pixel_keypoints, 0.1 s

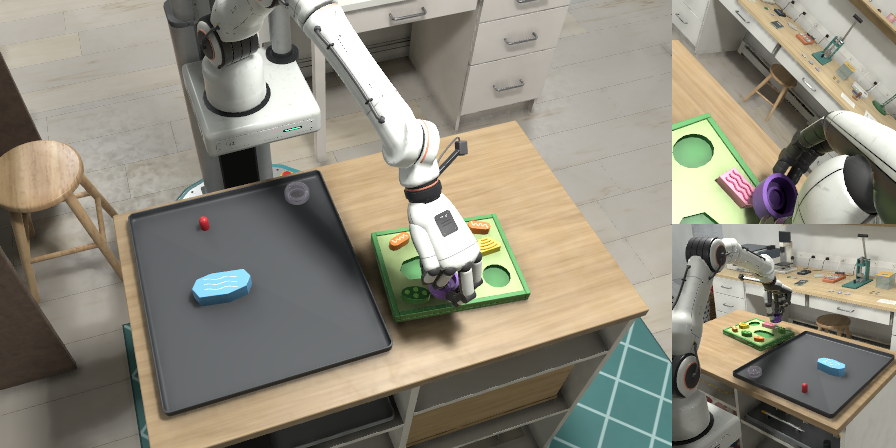R 208 103 1298, -3 62 78, 53 67 -51, 49, tips 22 31 177, 34 102 177, 9 102 177, -14 61 79, -31 59 72. Base. Camera 2040, 0 -62 -79

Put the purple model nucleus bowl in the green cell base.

R643510512622554506643578516t501509498i499496499m500496499r500500500l501500501 B500500500
